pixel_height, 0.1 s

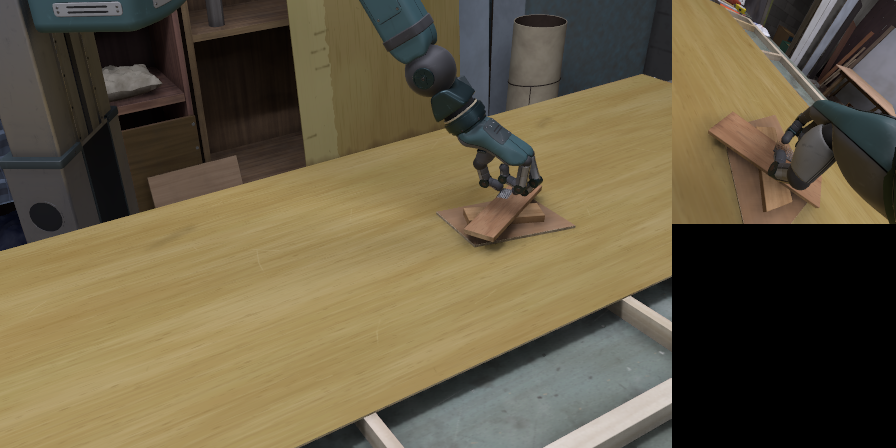R 251 522 947, 11 99 11, 83 -3 -56, 7, tips 18 30 107, 18 60 109, 6 45 63. Camera 602, -2 51 86, 100 4 0

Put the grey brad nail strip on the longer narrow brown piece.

R507194078500500500497t499500498i501496498m500499502
